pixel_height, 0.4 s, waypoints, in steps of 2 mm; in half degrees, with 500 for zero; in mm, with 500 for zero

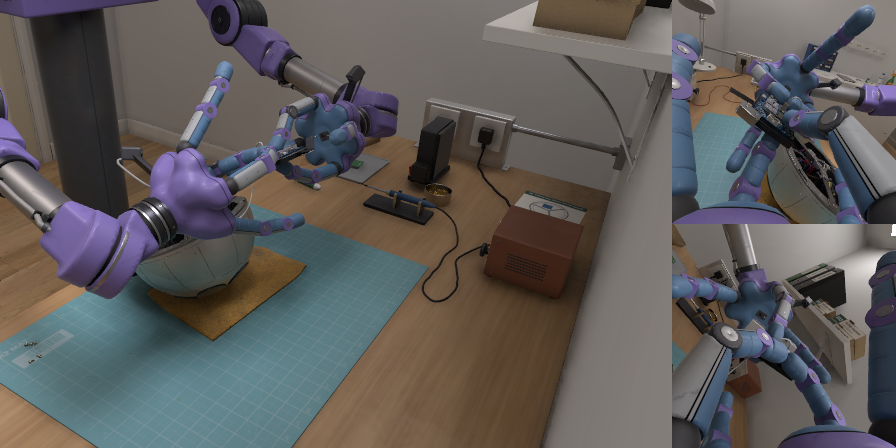R -81 317 737, 61 -21 76, 66 -41 -64, 0, tips 0 -8 164, 124 0 174, 0 10 164, -116 0 177. L -59 332 767, -58 -1 -81, -40 -87 29, 4, tips 0 11 178, 116 0 177, 0 -12 179, -115 0 177. Camera 1336, 4 50 86, 100 -8 0

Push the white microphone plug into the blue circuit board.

R258153509500500500500t500499500i501500500m500501500r500500500 L280154502500500500496t499469476i500500499m500540467r500500500
